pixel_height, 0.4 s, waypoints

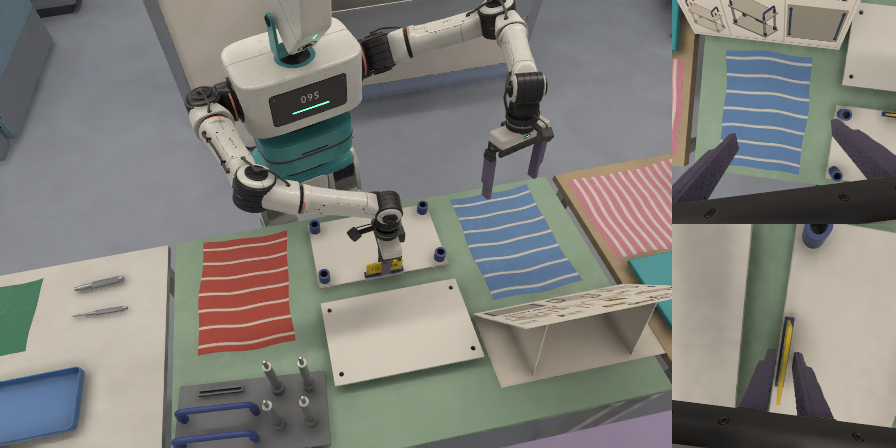R 74 1088 635, 0 100 0, -18 0 98, 24. L 383 884 741, 8 99 -15, -90 0 -44, 128. Base. Camera 1142, -4 81 58, 100 5 0

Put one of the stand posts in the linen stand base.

R378250163494484503526 L509182257 B500500500
